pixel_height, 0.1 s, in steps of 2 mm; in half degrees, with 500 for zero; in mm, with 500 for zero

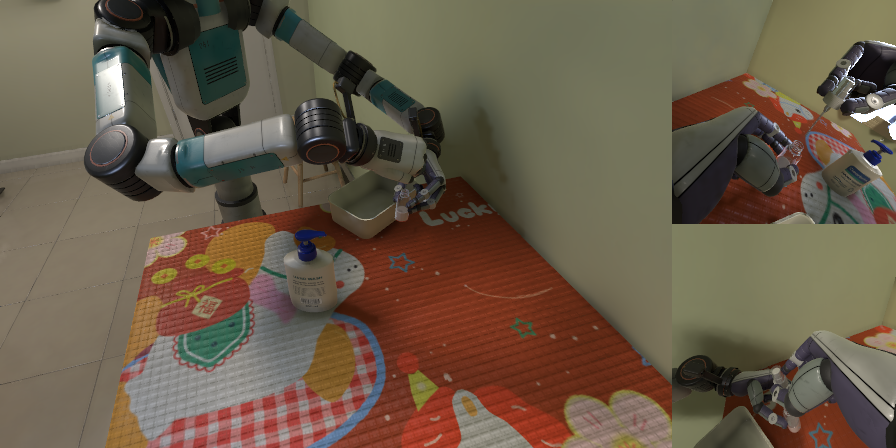R 116 340 593, 26 65 72, 94 0 -34, 0, tips 15 34 121, 15 64 122, 7 32 70, -8 28 65, -17 31 57. L 120 447 601, -72 39 -57, -64 -6 77, 21, tips 15 -29 121, 23 -65 123, 6 -66 122, -8 -29 64, -17 -31 56. Camera 1319, -4 64 77, 100 6 0

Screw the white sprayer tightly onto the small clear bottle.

R408156489504501500501t501512496i502488497m500500500r500500499l501500501 L405200436500500500485t504474489i498515496m500513495r500500499l501500501
